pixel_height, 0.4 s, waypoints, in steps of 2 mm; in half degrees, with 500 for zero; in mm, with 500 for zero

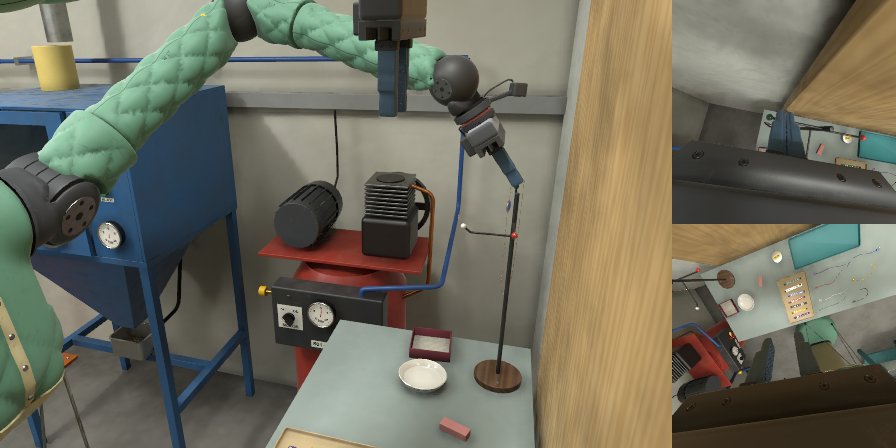R 66 91 617, 0 100 0, -39 0 -92, 28. L 318 270 889, 55 82 -18, -31 0 -95, 0. Camera 1461, -1 37 93, 100 3 0

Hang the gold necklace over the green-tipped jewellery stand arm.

R392103685499500499500 L513186591500500499500
